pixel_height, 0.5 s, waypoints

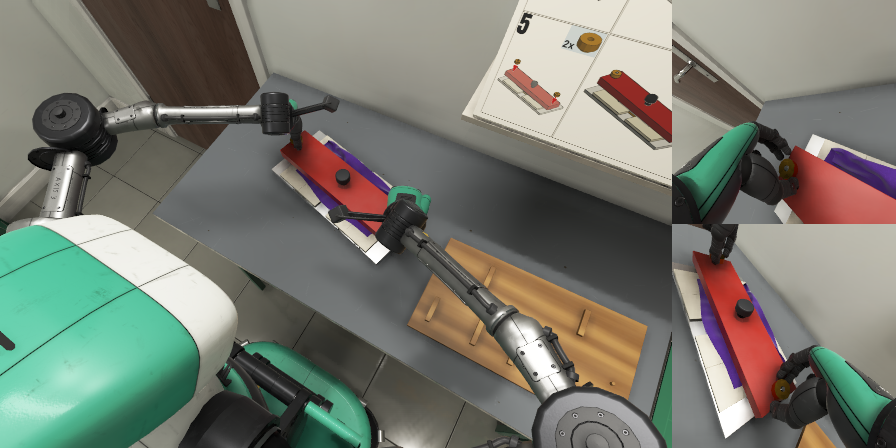R 53 717 351, 1 100 -2, 22 2 98, 33, tips 15 23 125, 24 71 126, 6 71 125, -10 40 66, -22 39 60. L -162 713 583, 1 100 0, 20 0 -98, 33, tips 15 -23 125, 24 -70 125, 7 -70 126, -10 -41 65, -22 -40 58. Base. Camera 783, -9 89 44, 100 10 0

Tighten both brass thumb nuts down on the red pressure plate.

R397220067501412502501t500499500m500500500r500500500l500500500 L295136068499411501500t500500500i500501500m500500500r500500500l501501502 B500500500
